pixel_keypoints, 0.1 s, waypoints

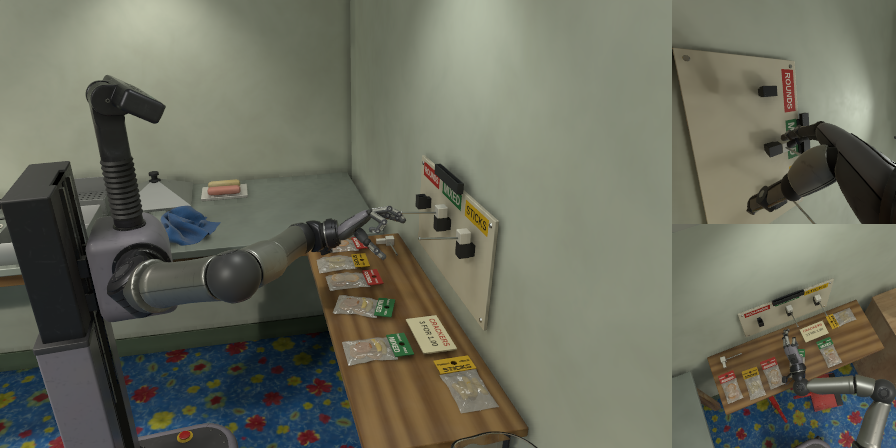R 121 29 1174, 88 46 -14, 47 -88 3, 77, tips 13 -6 105, 20 84 105, 5 84 105, -8 34 55. Base. Camera 688, -2 -91 -41

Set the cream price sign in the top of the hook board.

R506496461533574486560527490t500501500i500500500m500500500r500500499 B500500500
